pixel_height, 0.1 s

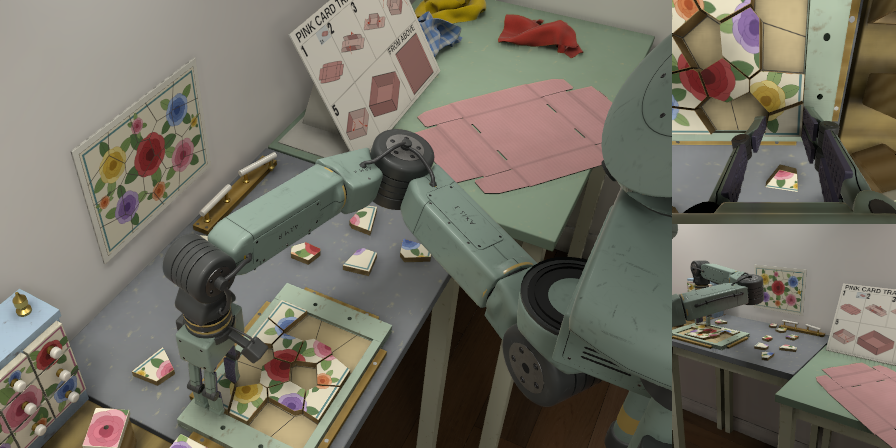R -175 933 675, 0 100 0, -48 0 -88, 46. Base. Camera 976, 0 67 74, 100 1 0

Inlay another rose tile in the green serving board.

R220387037500500500494 B500500500
